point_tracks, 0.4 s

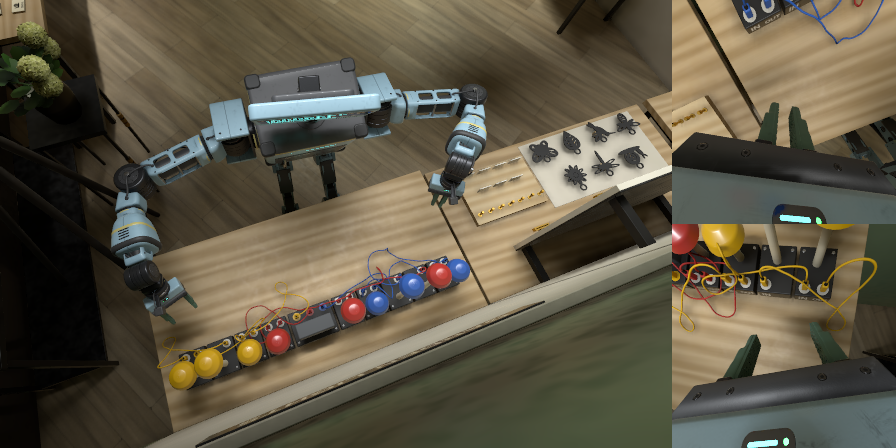R -491 283 1186, 26 66 70, -77 58 -27, 70. L 365 -77 1333, -9 51 85, -96 -27 6, 16. Base. Camera 2208, 5 -35 -94
0: (159.8, 291.2, 1.102)
1: (194.1, 302.2, 1.198)
2: (169.6, 320.3, 1.174)
10: (447.8, 181.4, 1.231)
11: (431.3, 200.4, 1.334)
12: (441.0, 203.0, 1.332)
base: (0.000, 0.000, 0.000)

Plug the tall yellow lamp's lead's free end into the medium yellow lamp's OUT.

0: (178.6, 276.3, 1.082)
1: (207.0, 278.0, 1.201)
2: (187.1, 300.2, 1.173)
10: (447.8, 181.4, 1.231)
11: (431.3, 200.4, 1.334)
12: (441.0, 203.1, 1.332)
